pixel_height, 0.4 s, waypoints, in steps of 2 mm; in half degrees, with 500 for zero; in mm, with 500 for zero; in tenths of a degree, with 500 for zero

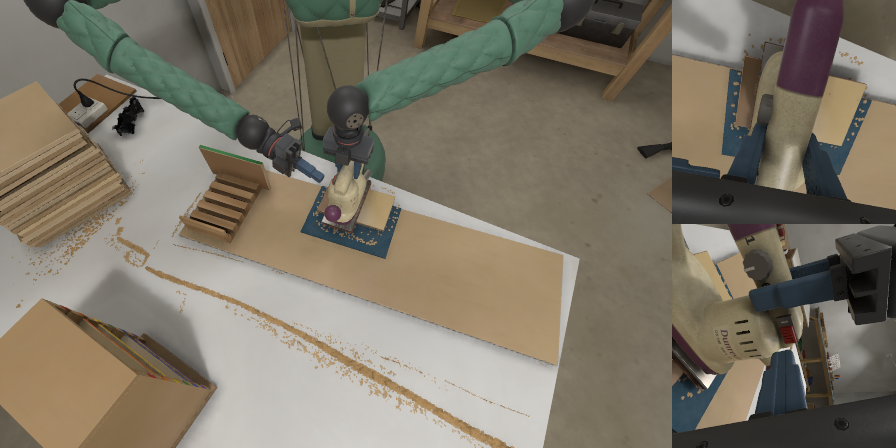R -65 698 535, 81 22 -54, 18 -97 -13, 0. L 12 709 559, 1 100 -1, 94 -1 -35, 34. Base. Camera 1669, -3 87 49, 100 3 0

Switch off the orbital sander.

R314175486 L344170477501500501490 B500500500
